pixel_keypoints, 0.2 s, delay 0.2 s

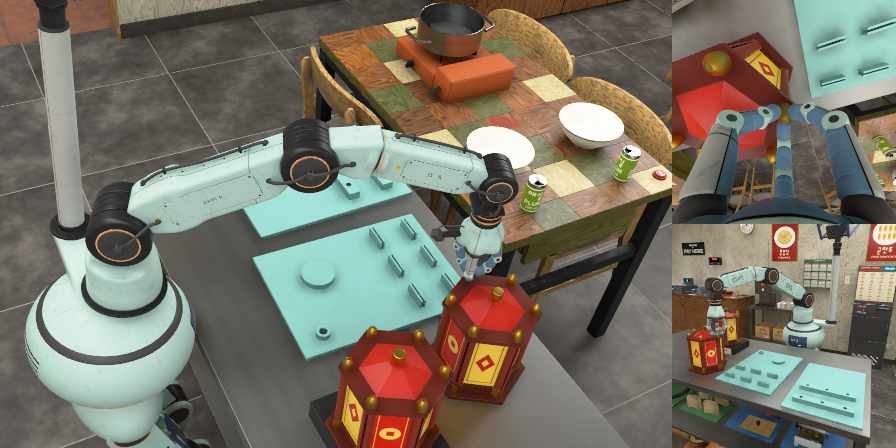R 279 97 1601, -5 71 70, 37 -64 68, 10, tips 0 -13 145, 11 7 145, -12 7 145. Base. Camera 2186, 8 -72 -69

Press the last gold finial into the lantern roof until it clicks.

R645506499631575498636558500t500522486i472484478m528485479 B500500500
